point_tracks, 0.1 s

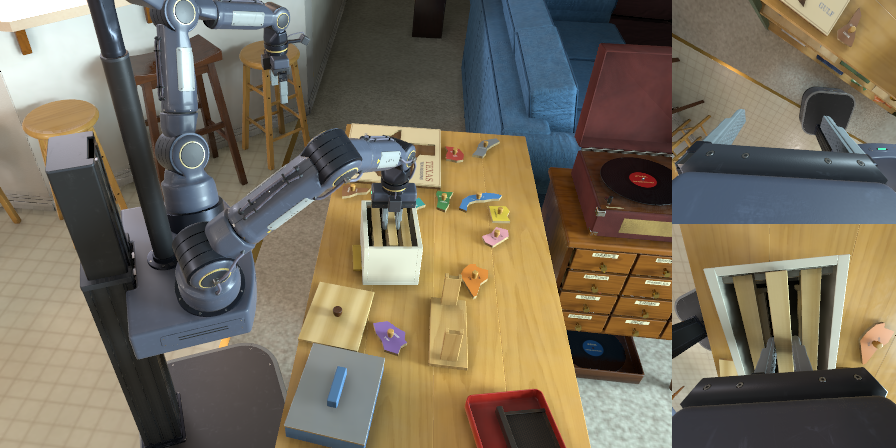R 146 0 1555, 0 75 66, 100 0 1, 21. L -172 -405 1778, 0 76 65, 31 62 -72, 110. Base. Camera 1145, 0 -76 -65
0: (393.2, 186.9, 1.476)
1: (382.4, 222.9, 1.555)
2: (397.8, 222.9, 1.555)
10: (275.7, 51.2, 1.700)
11: (283.4, 98.9, 1.731)
12: (273.2, 79.4, 1.825)
base: (0.000, 0.000, 0.000)

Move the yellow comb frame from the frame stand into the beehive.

0: (393.0, 188.1, 1.480)
1: (386.1, 224.2, 1.558)
2: (393.6, 224.2, 1.559)
10: (275.6, 51.2, 1.700)
11: (283.3, 99.0, 1.731)
12: (273.2, 79.4, 1.825)
